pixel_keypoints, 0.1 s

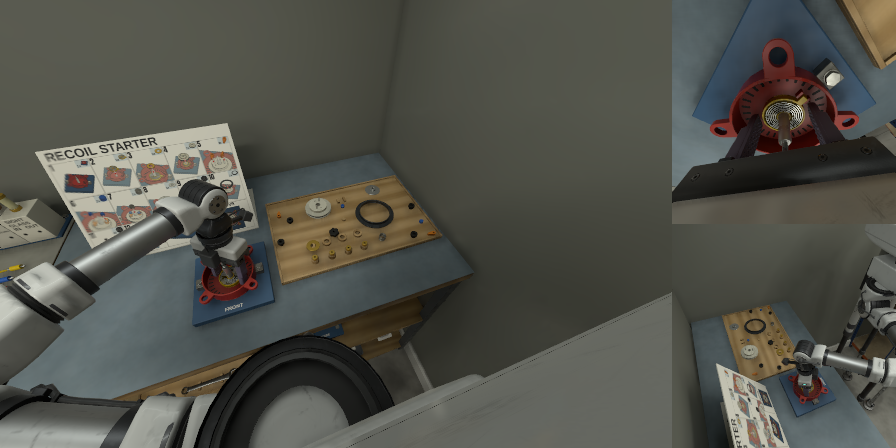R -265 126 592, -7 77 63, 96 23 -18, 65. Base. Camera 571, 0 -65 -76

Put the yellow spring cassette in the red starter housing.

R382521500378566501410582499 B500500500
